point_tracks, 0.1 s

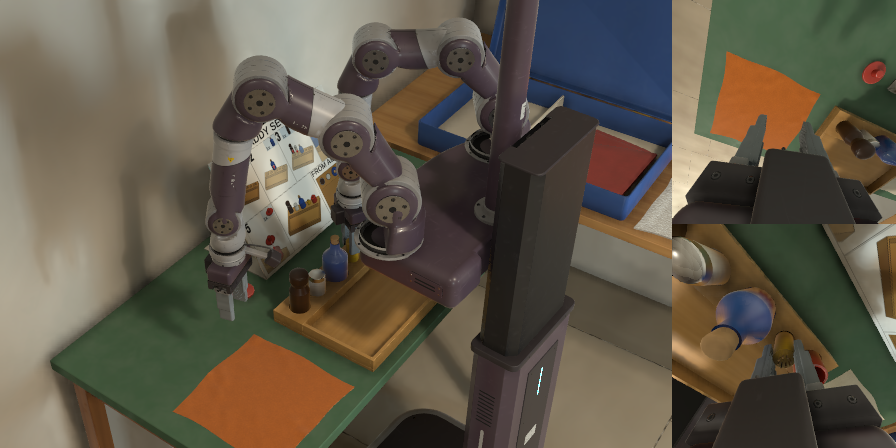R 37 45 2211, 1 78 62, -41 -56 72, 29. L -201 157 1905, 1 78 62, 36 -58 73, 48. Base. Camera 2293, -1 -78 -62
0: (351.0, 200.6, 2.136)
1: (355.7, 248.8, 2.193)
2: (346.7, 236.4, 2.228)
10: (227.8, 256.6, 1.830)
11: (240.2, 292.1, 1.930)
12: (224.9, 314.4, 1.880)
base: (0.000, 0.000, 0.000)

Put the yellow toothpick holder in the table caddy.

0: (351.4, 204.1, 2.142)
1: (355.1, 250.8, 2.203)
2: (347.9, 240.9, 2.231)
10: (227.7, 256.5, 1.831)
11: (240.0, 292.1, 1.930)
12: (224.8, 314.4, 1.880)
